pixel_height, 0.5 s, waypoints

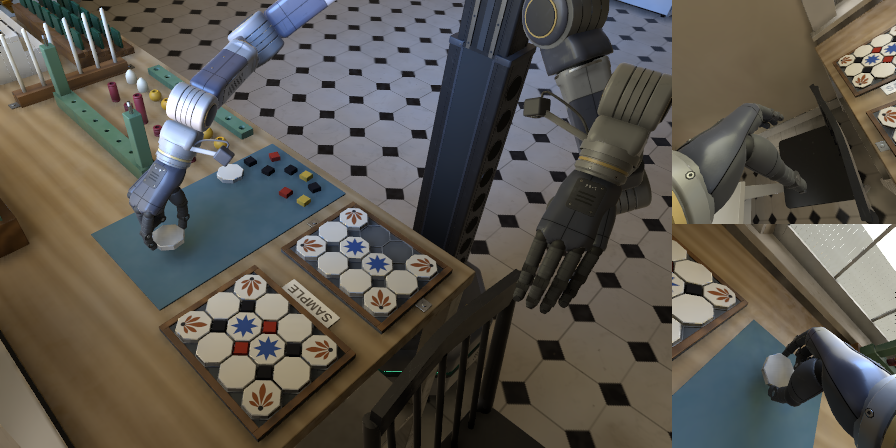R -281 685 672, 0 100 -1, -61 -1 -79, 34, tips 15 12 124, 15 78 126, 7 44 66, -10 40 59, -21 40 53. L 291 510 459, 0 100 0, 56 0 83, 96, tips 15 12 123, 21 -106 124, 4 -106 125, -13 -107 122, -28 -104 102. Base. Camera 741, 3 69 72, 100 -4 0

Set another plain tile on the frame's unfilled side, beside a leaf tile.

R232227057500477500485t501513499i501488499m500501496r499502498l500501499 L539266231 B500500500
